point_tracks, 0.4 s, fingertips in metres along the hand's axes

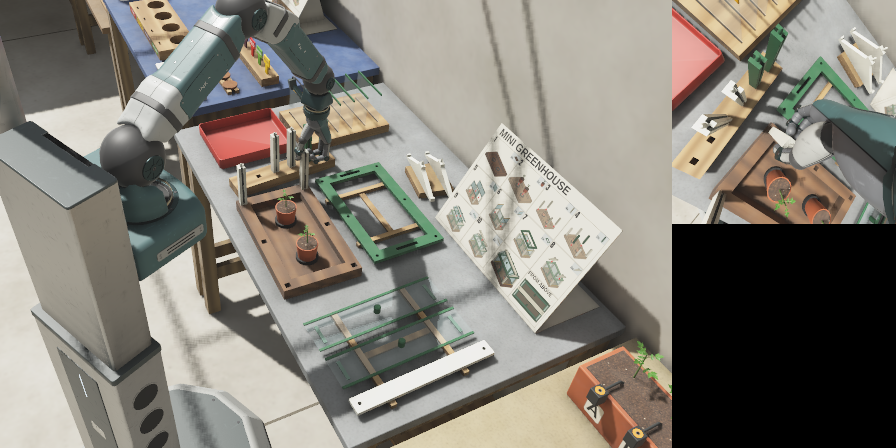R -94 -171 1795, -60 74 32, 68 27 68, 6, tips 17 45 120, 23 64 94, 5 68 99. Base. Camera 1233, 5 -73 -68
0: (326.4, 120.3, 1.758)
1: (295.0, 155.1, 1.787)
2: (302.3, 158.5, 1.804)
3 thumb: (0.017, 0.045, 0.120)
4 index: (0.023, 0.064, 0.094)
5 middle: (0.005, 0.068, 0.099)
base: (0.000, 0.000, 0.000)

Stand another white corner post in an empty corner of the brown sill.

0: (326.3, 120.4, 1.758)
1: (294.3, 154.9, 1.785)
2: (302.9, 158.9, 1.806)
3 thumb: (0.018, 0.039, 0.121)
4 index: (0.022, 0.064, 0.094)
5 middle: (0.005, 0.067, 0.099)
